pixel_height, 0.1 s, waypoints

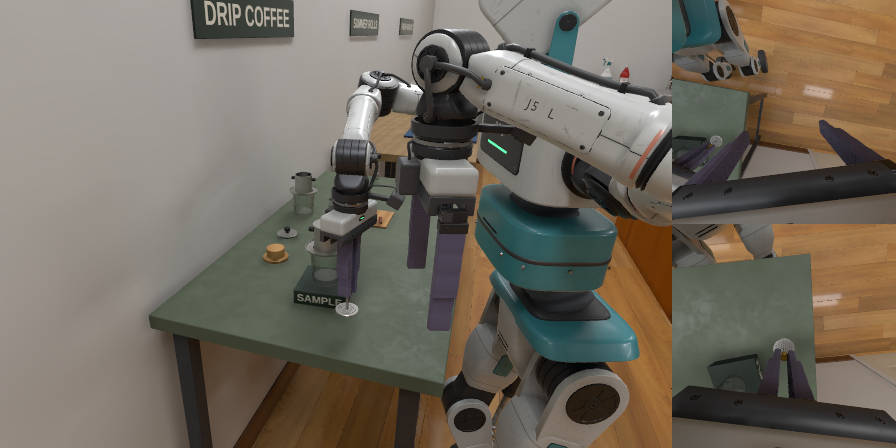R 31 458 754, 0 100 0, -53 0 -85, 13. L 116 286 478, 0 100 0, 1 0 -100, 128. Base. Camera 564, 1 40 92, 100 -2 0

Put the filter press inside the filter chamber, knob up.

R349238205501500500495 L426284278500500500500
